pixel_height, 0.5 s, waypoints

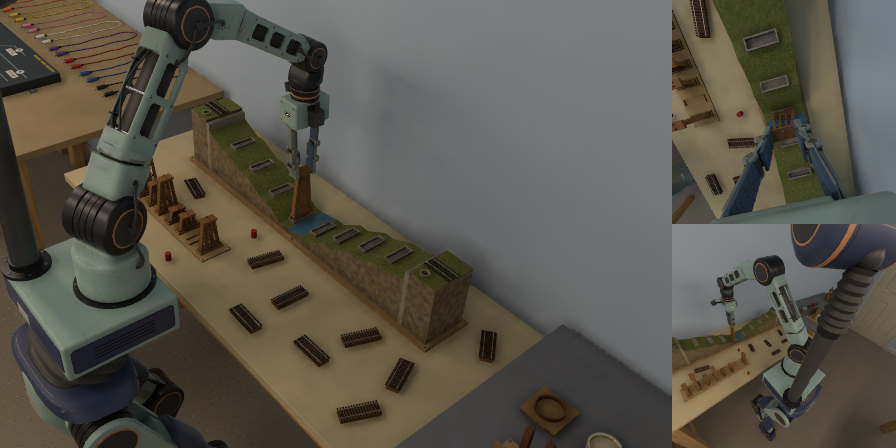R -21 947 1446, 1 100 0, 76 0 65, 34. Base. Camera 1112, 4 61 79, 100 -6 0

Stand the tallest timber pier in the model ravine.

R302170154500500500466 B500500500
